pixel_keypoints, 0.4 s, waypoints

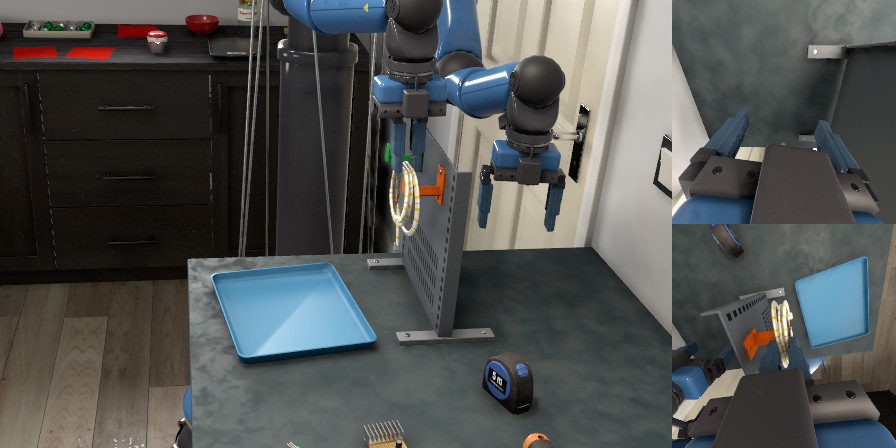R 102 -90 1300, -2 92 39, -99 5 -15, 16. L 281 -7 1408, -5 90 44, -100 -5 -1, 94. Camera 749, 5 -90 -43

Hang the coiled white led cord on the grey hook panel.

R590296508596416507576418508 L689385500
